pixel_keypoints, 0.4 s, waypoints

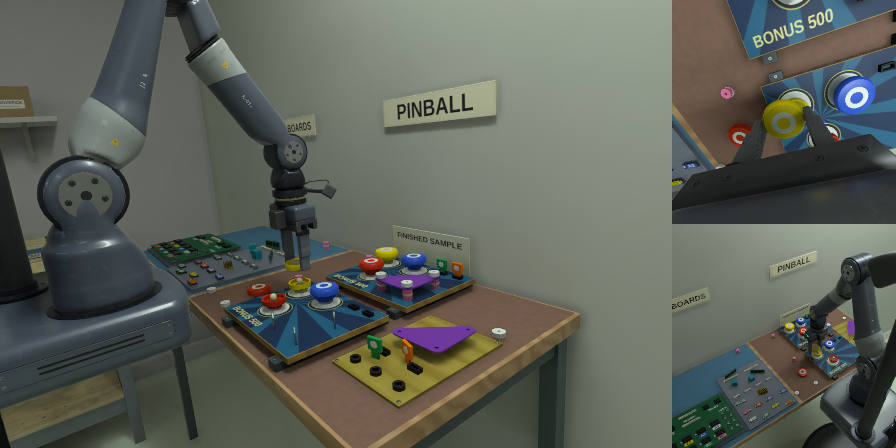R -80 77 837, 9 97 21, 58 12 -81, 53. Base. Camera 312, -9 -97 -21

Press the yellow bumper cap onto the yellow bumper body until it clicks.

R454477478453559474469568482
